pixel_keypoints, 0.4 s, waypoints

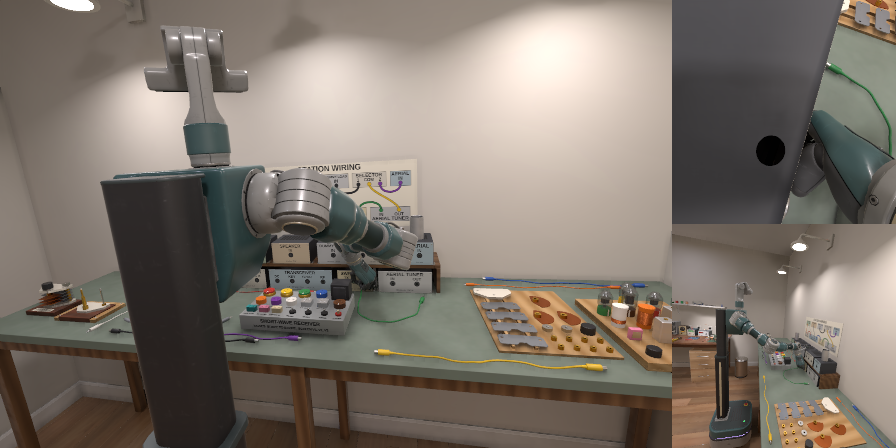R 95 242 1230, -21 76 61, 92 37 -15, 3, tips 14 37 104, 17 65 108, 7 45 63, -10 43 56, -22 42 50. Base. Camera 529, -6 -98 -21

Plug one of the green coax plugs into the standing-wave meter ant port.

R532560500519589500527594499t502491502i500503499m500499508r500498508l501498506 B500500499
